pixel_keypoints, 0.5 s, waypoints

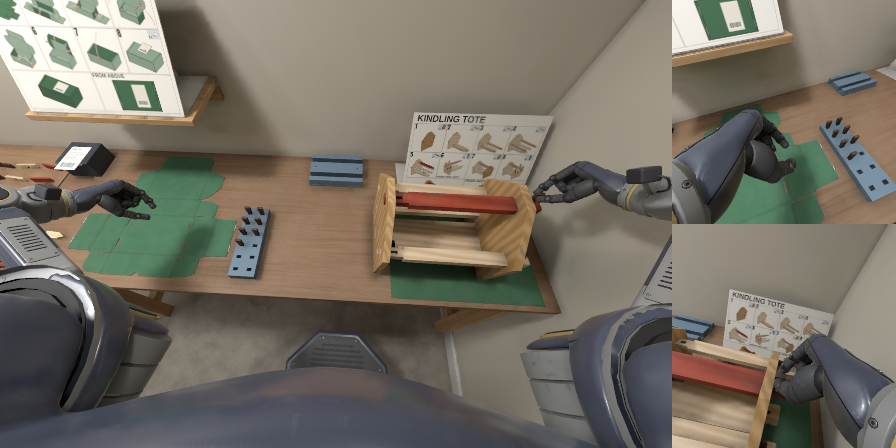R 468 -68 557, -40 30 87, 21 -89 40, 0, tips 15 36 124, 17 54 126, 6 45 63, -10 43 56, -22 42 51. L -490 -36 635, 50 46 74, -6 87 -50, 9, tips 15 -30 125, 15 -63 126, 6 -44 75, -10 -40 66, -22 -39 60. Base. Head 4 60. Camera 1604, 0 -50 -87

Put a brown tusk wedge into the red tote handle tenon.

R769419530700463520698452521t502510497i501489496m500500500r500500500l500500500 L254439499309485499314471499t500500500i500500500m500500500r500500500l500500500 B500500500 E499500
